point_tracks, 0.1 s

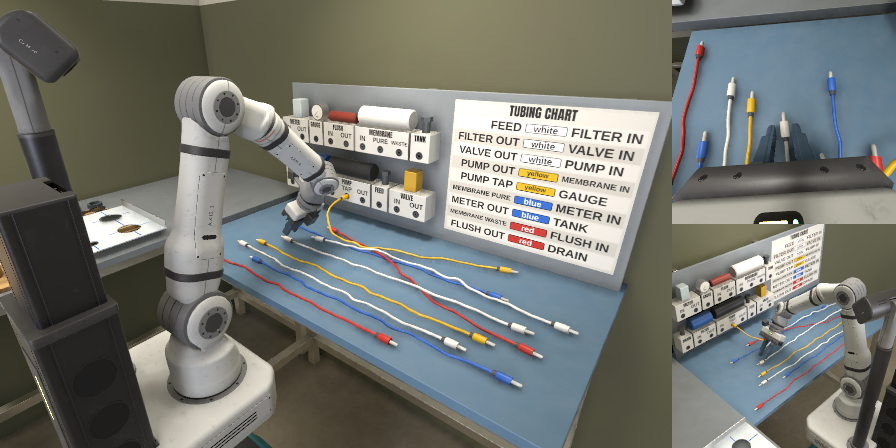R -132 16 1186, -45 59 67, 64 -32 70, 22. Camera 531, -2 -92 -40
0: (306.2, 202.7, 1.105)
1: (284.6, 230.7, 1.171)
2: (294.9, 226.0, 1.201)

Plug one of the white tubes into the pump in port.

0: (305.4, 203.5, 1.109)
1: (284.1, 231.9, 1.174)
2: (294.3, 227.1, 1.204)
